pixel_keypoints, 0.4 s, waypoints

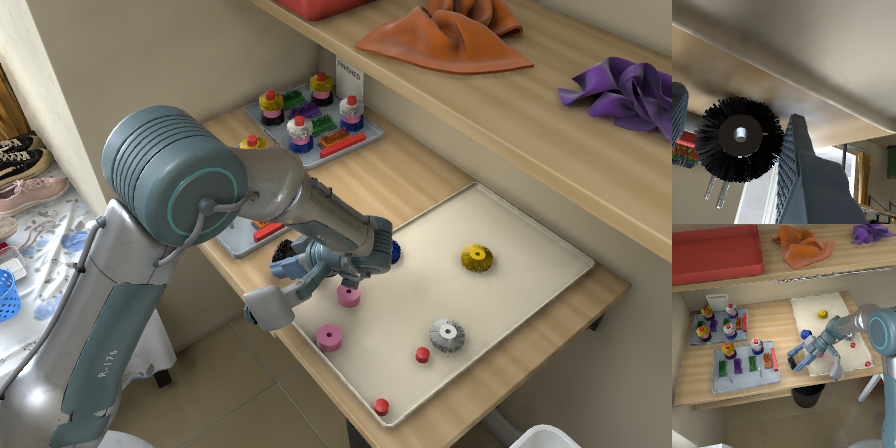R -101 81 1046, -59 20 78, -57 58 -58, 64. Base. Camera 816, -1 -71 -70

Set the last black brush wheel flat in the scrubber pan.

R481550500454549494434582506 B500500500
